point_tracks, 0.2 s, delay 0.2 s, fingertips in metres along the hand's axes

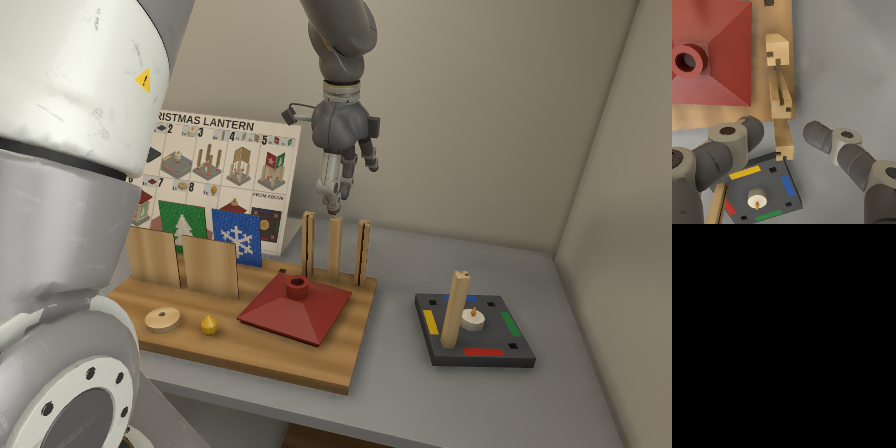R 6 -52 806, -2 84 54, 34 -50 80, 31, tips 0 -28 176, 30 125 156, 0 26 178, -30 122 159. Camera 537, 5 -88 -46
0: (339.6, 130.9, 0.742)
1: (333.3, 200.6, 0.786)
2: (342.7, 187.9, 0.827)
3 thumb: (0.000, -0.028, 0.176)
4 index: (0.030, 0.125, 0.156)
5 middle: (0.000, 0.026, 0.178)
6 ring: (-0.030, 0.122, 0.159)

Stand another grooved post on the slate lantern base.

0: (337.3, 158.6, 0.765)
1: (331.4, 224.4, 0.811)
2: (340.4, 210.7, 0.851)
4 index: (0.030, 0.125, 0.157)
6 ring: (-0.030, 0.126, 0.156)
